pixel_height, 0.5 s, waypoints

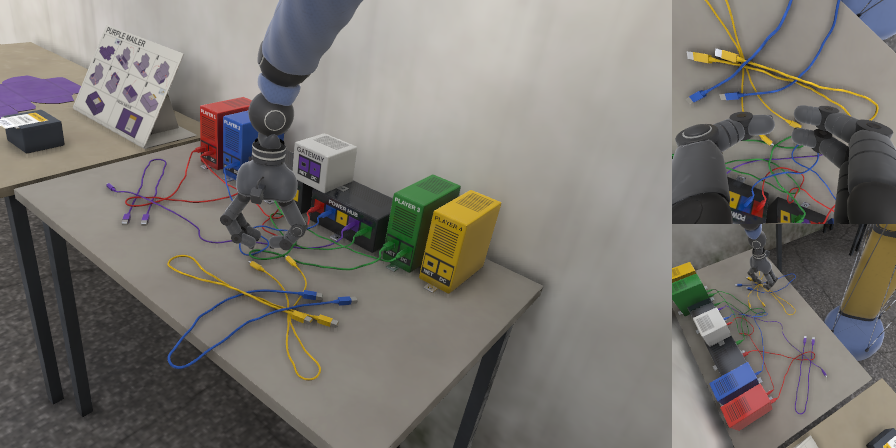R -80 572 896, -1 100 -1, -98 -1 20, 21, tips 0 -23 157, 15 21 159, -15 21 159. Base. Camera 673, 5 50 87, 99 -11 0

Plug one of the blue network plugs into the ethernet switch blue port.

R336267084500573499501t500500501i500500500m500500500 B500500500
